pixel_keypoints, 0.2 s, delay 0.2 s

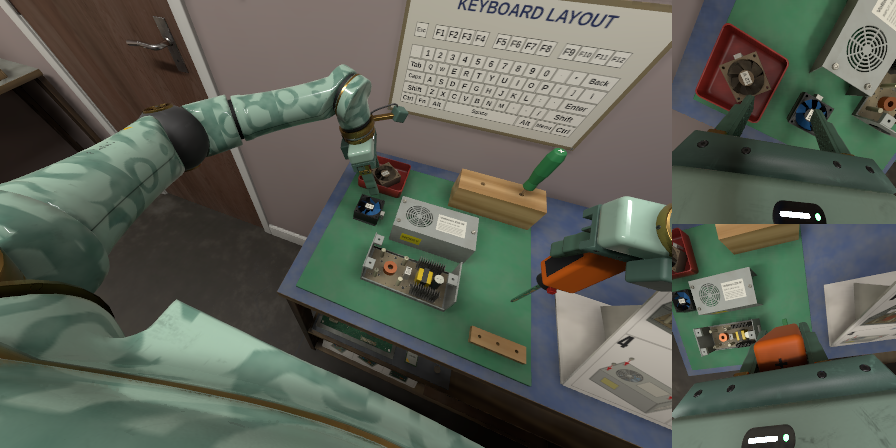R 324 41 335, 11 26 96, 94 29 -18, 42. L 91 -114 612, 35 56 75, -11 82 -56, 79. Base. Camera 1347, 0 -56 -83

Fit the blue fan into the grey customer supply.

R855515496723536494766554500 L515375445521468443535423443 B500500500
